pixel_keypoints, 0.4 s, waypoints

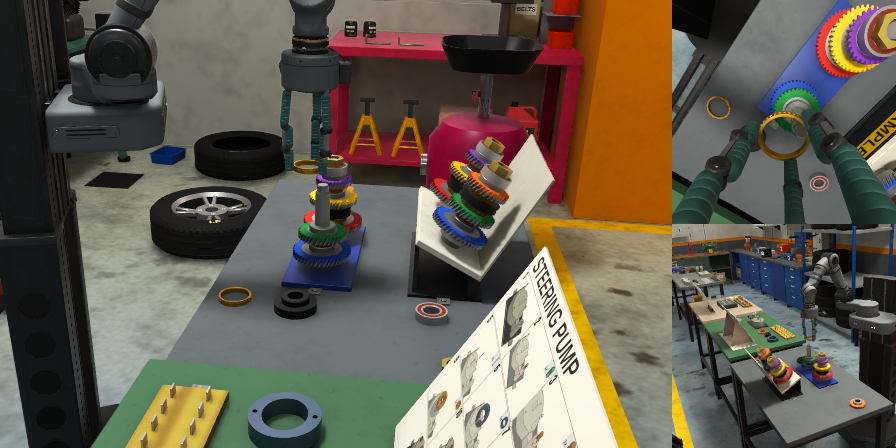R -49 -113 1327, -3 93 38, 28 -36 89, 56. Base. Camera 583, 2 -93 -38

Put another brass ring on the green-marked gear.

R487313505481417507491402503 B500500500
